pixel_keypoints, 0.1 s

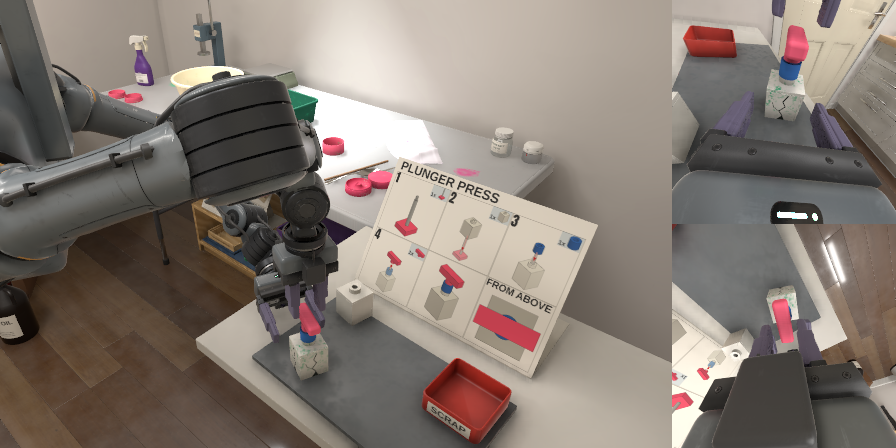R -49 137 866, -1 84 54, -91 22 -35, 36. L -72 193 958, 40 69 -60, -91 22 -35, 80. Base. Camera 741, 0 -84 -54

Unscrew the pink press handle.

R468548514485626513456639513 L445595485444680486488659483 B500500500
